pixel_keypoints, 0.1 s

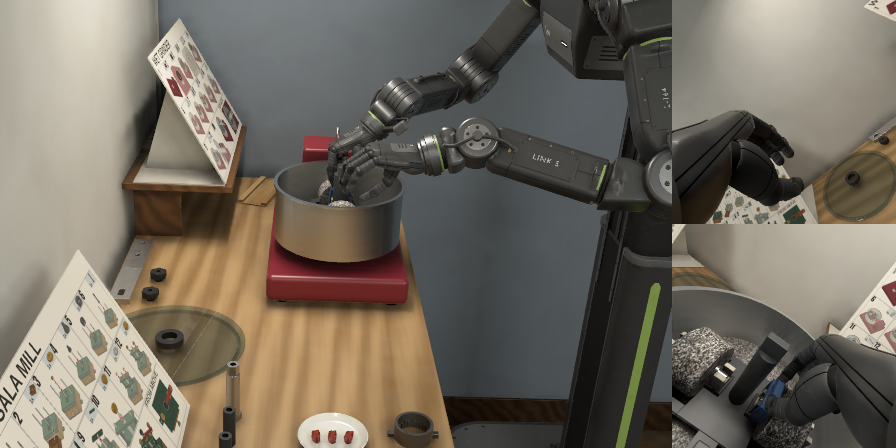R 10 -83 1694, -14 96 23, -98 -10 -16, 7, tips 14 26 104, 14 53 105, 5 38 53, -9 36 47, -18 35 43. L 32 -54 1344, -61 73 30, 79 55 27, 22, tips 12 -22 104, 18 -57 106, 3 -57 106, -11 -58 102, -23 -59 92. Base. Camera 795, 5 -91 -40

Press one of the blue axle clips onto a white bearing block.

R514353502510443501499441502t501515495i502486495m500500500r500500500l500500500 L567362500529459500508436500i500500500m500500500l499500500 B500500500
